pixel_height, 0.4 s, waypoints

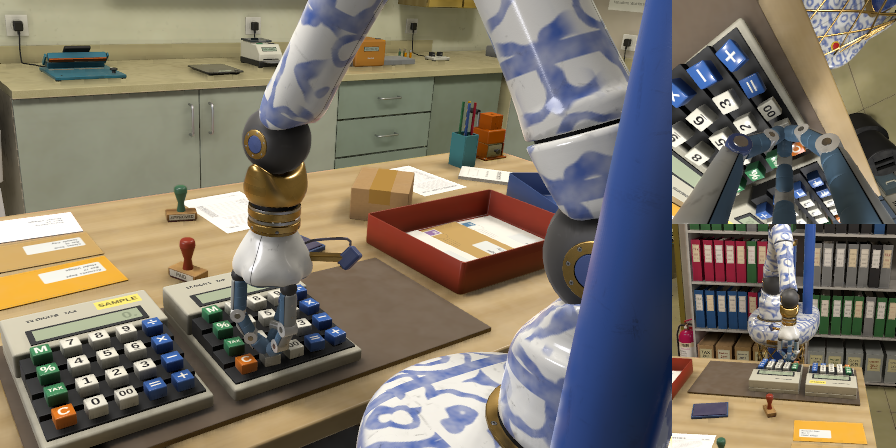R -56 426 696, -1 100 0, -44 -1 -90, 0, tips 0 -6 146, 6 3 146, -5 4 146. Base. Camera 487, 2 36 93, 100 -6 0

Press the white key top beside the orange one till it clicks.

R283331069500500500500t500509496i488493493m512492493 B500500500
